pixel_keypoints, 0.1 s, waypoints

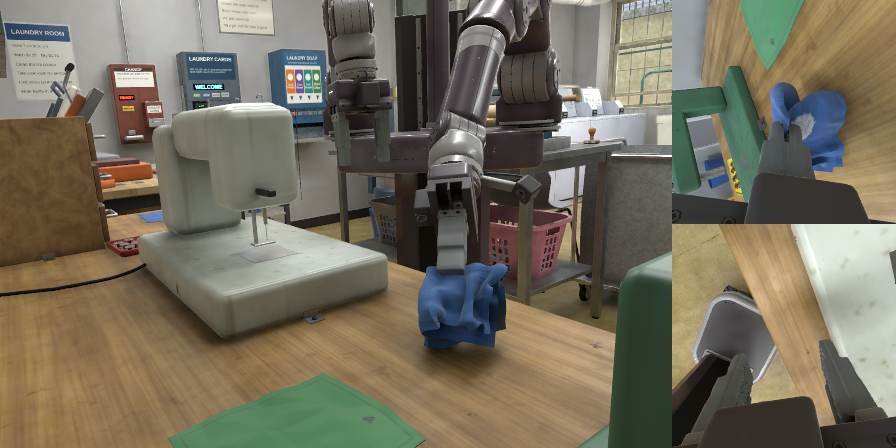R 47 -112 797, 10 99 12, -93 13 -35, 60. L 126 48 520, -19 73 -65, 29 68 68, 2. Camera 1029, -6 -98 -21

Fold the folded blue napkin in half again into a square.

R521289500548396500505402500 L616459534616575534613560541
